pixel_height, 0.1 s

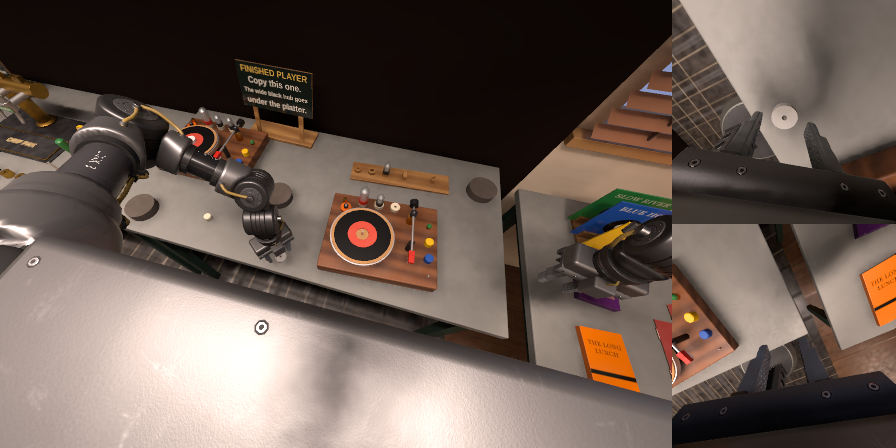R 469 513 146, 3 100 7, 87 1 -50, 38. L -181 713 296, -1 100 0, 80 1 59, 56. Base. Camera 753, 0 87 49, 100 0 0

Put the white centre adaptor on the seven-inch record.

R574292251493503503500 L278252041 B500500500
